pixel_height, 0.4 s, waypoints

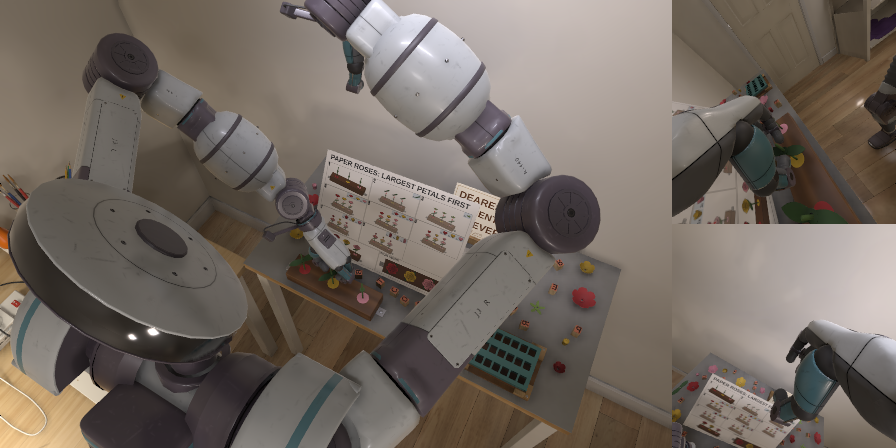R 17 609 767, 0 100 0, 49 0 87, 34, tips 23 21 138, 24 96 140, 9 54 93. L -91 1115 610, 0 100 0, -81 0 59, 13, tips 24 -35 133, 26 -81 135, 9 -55 93. Base. Camera 1200, -6 82 57, 100 8 0

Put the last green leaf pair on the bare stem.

R367075591500500500501t501499501i500500501m500500500 L291232188500493500499t500500500i500500500m500500499 B500500500
